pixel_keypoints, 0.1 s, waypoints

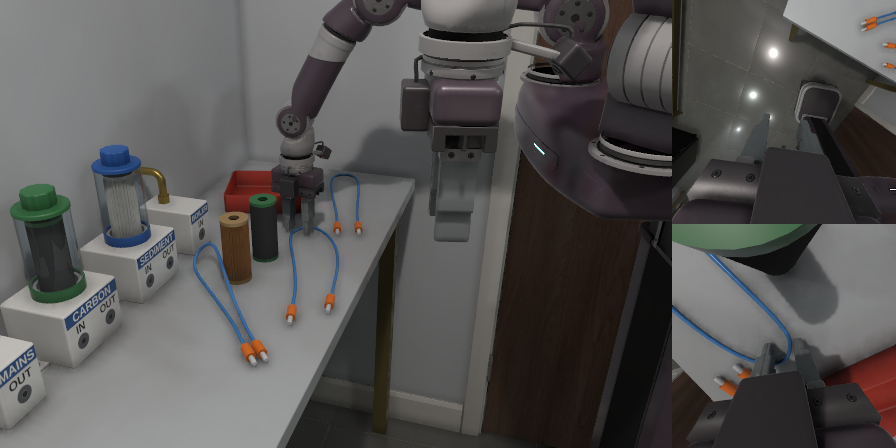R -76 1 1276, 0 90 44, -91 -18 38, 30. L 98 -9 539, 0 90 44, 5 -44 90, 40. Base. Camera 1382, 0 -90 -44

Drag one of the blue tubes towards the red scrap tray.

R462417500472502501453496499 L623279499607464499615508499 B500500500
